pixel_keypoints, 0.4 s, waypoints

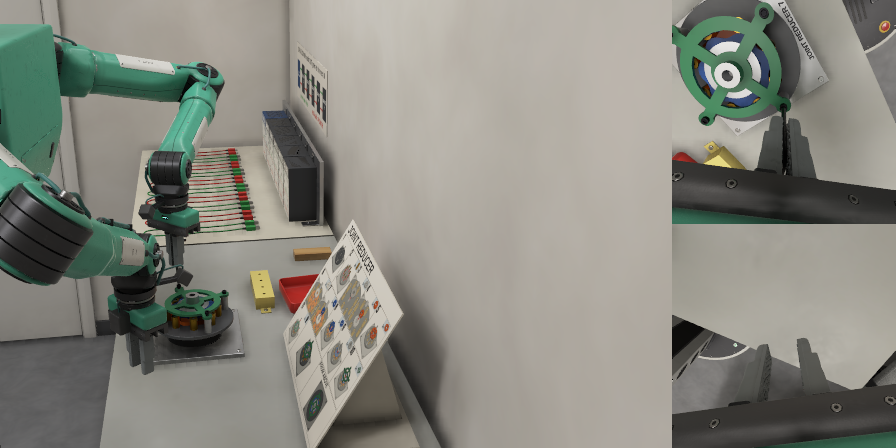R -342 244 1340, -2 93 37, 74 26 -62, 26. L -347 78 1657, -1 93 37, -84 -21 50, 5. Base. Camera 843, 1 -93 -37

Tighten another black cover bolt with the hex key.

R301614500 L338475500337553494346551505 B500500500
